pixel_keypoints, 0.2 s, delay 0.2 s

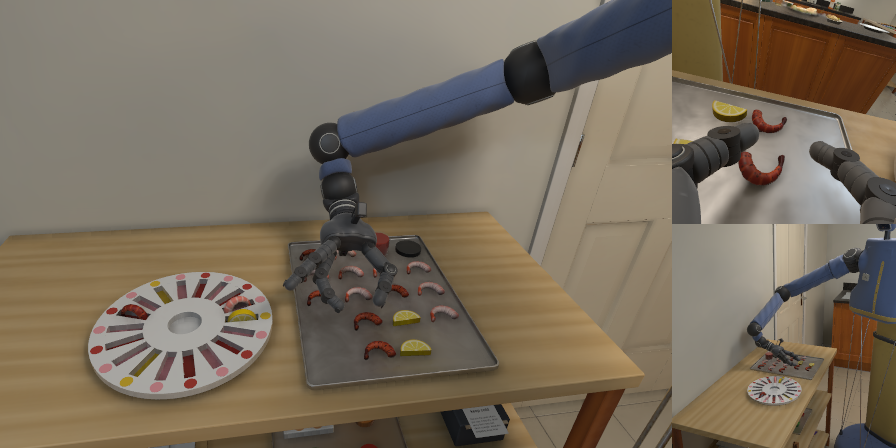R 42 128 795, 14 77 -62, -96 -6 -28, 94, tips 0 -35 175, 15 126 155, -15 37 178. Base. Camera 567, 3 -87 -49

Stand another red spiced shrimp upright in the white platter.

R508537511555611526500619507i500500500m500500500 B500500500
